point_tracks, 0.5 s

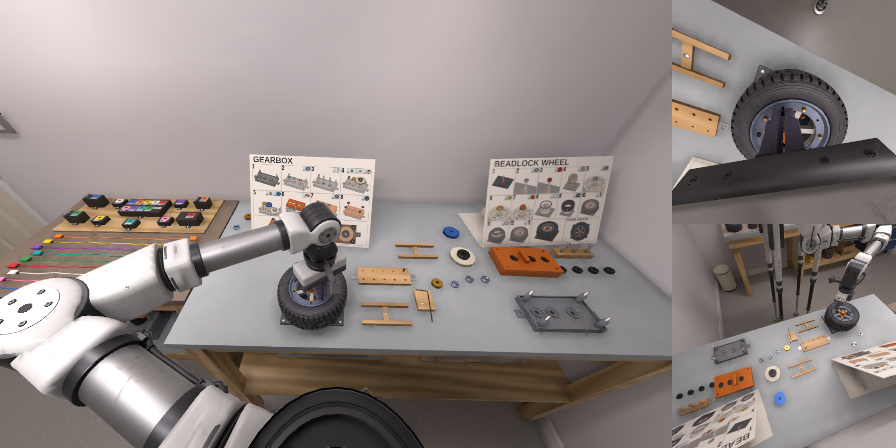R -38 169 592, -3 76 65, -82 36 -45, 5. Base. Head 0 42. Camera 627, 0 -74 -67
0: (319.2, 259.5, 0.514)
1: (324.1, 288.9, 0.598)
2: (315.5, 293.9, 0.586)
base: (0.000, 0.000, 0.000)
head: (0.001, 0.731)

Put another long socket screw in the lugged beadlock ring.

0: (319.3, 261.2, 0.517)
1: (323.3, 290.7, 0.600)
2: (316.5, 294.6, 0.591)
